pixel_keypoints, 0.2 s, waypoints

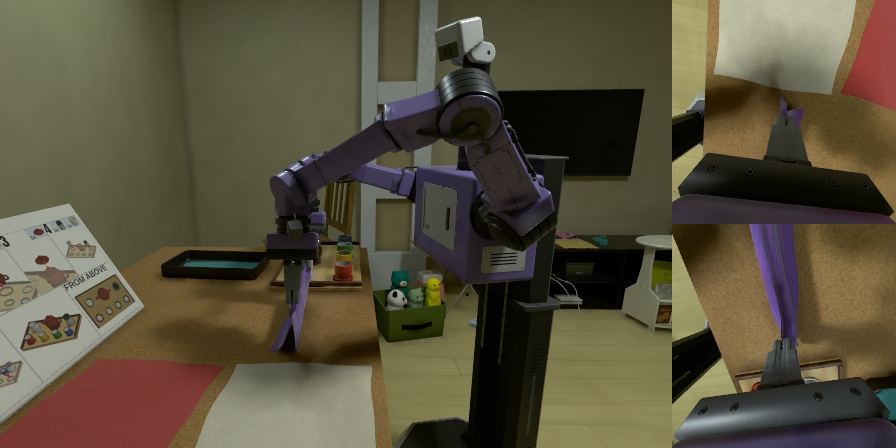R -73 92 919, 0 99 12, -100 0 5, 2. L -82 140 727, 0 100 1, -100 0 5, 2. Base. Camera 410, -1 -98 -22

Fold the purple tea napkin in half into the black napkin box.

R468481494475554497463554498 L455516496448608499462608498 B500500500
